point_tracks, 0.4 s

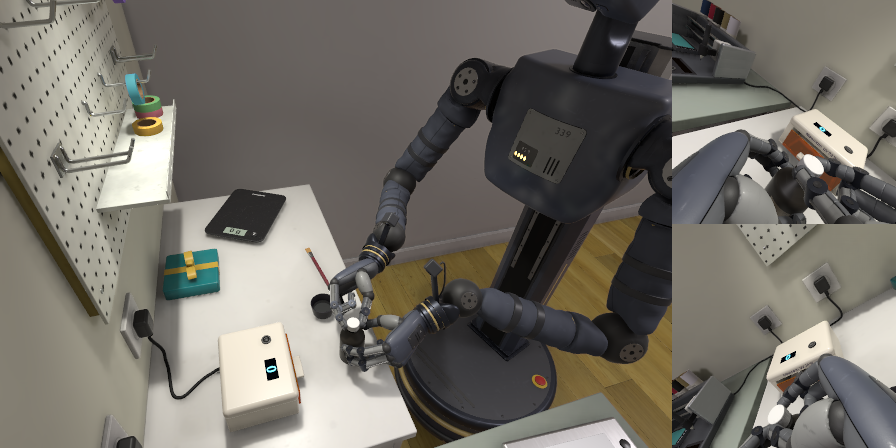R 32 182 708, 9 82 -56, -99 4 -10, 6, tips 14 32 123, 15 63 125, 7 44 64, -10 41 57, -22 41 52. L 34 222 732, -87 15 47, 29 -60 74, 40, tips 15 -19 124, 25 -74 126, 7 -75 125, -10 -43 56, -22 -42 51. Camera 690, 3 -77 -63
0: (345.1, 263.8, 0.776)
1: (359.0, 320.1, 0.710)
2: (345.0, 321.1, 0.707)
3: (0.014, 0.032, 0.123)
4: (0.015, 0.063, 0.125)
5: (0.007, 0.044, 0.064)
6: (-0.010, 0.041, 0.057)
7: (-0.022, 0.041, 0.052)
10: (413.2, 337.5, 0.676)
11: (356.7, 325.7, 0.754)
12: (348.7, 351.5, 0.710)
13: (0.015, -0.019, 0.124)
14: (0.025, -0.074, 0.126)
15: (0.007, -0.075, 0.125)
16: (-0.010, -0.043, 0.056)
17: (-0.022, -0.042, 0.051)

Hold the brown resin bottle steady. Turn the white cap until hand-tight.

0: (359.2, 264.5, 0.776)
1: (358.6, 321.6, 0.708)
2: (347.9, 320.3, 0.709)
3: (0.021, 0.072, 0.102)
4: (0.025, 0.021, 0.100)
5: (0.007, 0.044, 0.063)
6: (-0.010, 0.043, 0.056)
7: (-0.022, 0.042, 0.051)
10: (413.6, 338.0, 0.677)
11: (356.0, 329.5, 0.749)
12: (350.2, 349.0, 0.715)
13: (0.018, -0.050, 0.115)
14: (0.022, -0.058, 0.122)
15: (0.006, -0.058, 0.120)
16: (-0.011, -0.043, 0.055)
17: (-0.021, -0.041, 0.052)
